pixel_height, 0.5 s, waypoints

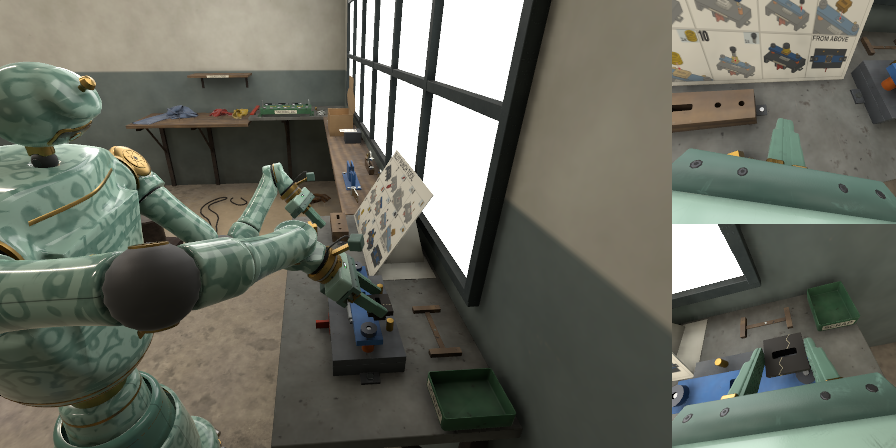R 81 463 558, 76 65 5, 7 -1 -100, 54. L -50 523 1008, 68 71 -17, -25 1 -97, 0. Base. Camera 615, 0 46 89, 100 0 0

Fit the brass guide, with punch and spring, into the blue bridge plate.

R391330139500501500490 L308219088500463500578 B500500500
